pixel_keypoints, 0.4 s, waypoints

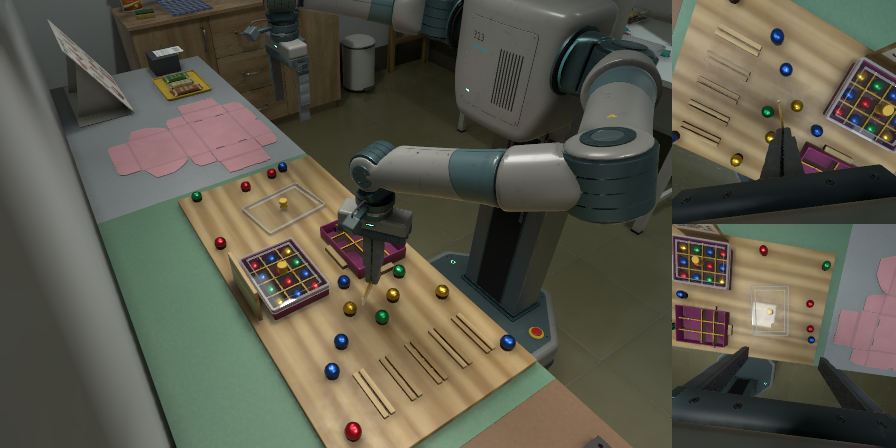R -111 -295 1174, 3 76 64, -52 -54 66, 128. L 75 104 948, 3 77 64, -93 -22 31, 2. Base. Camera 791, -3 -77 -64

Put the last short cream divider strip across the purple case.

R450251500469339500442306500 L536456598533518591538524589 B500500500
